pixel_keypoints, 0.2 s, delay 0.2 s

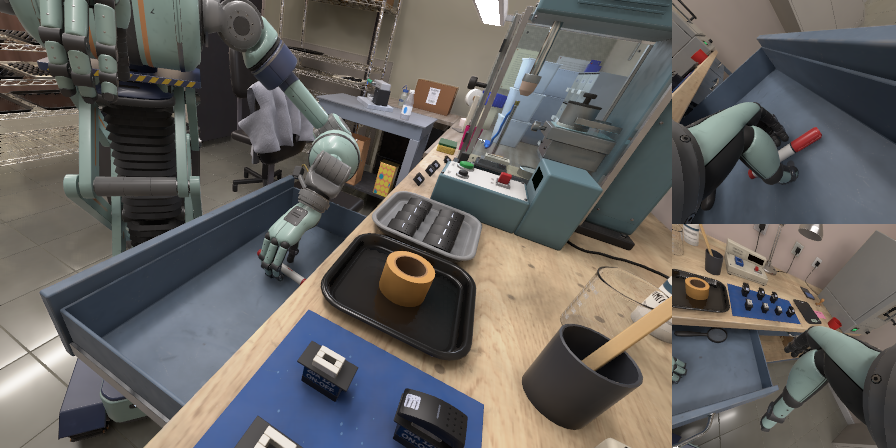R -261 -170 351, -18 84 51, 36 54 -76, 96, tips 15 -12 123, 21 106 124, 4 106 125, -13 107 122. L -116 83 631, -17 84 51, 58 -33 75, 42, tips 15 -18 124, 21 -75 125, 4 -75 125, -12 -76 122. Camera 431, 18 -84 -52

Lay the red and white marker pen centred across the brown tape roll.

R253111499 L450483498451551486437563512t500488500i500512500m500512500r500513500
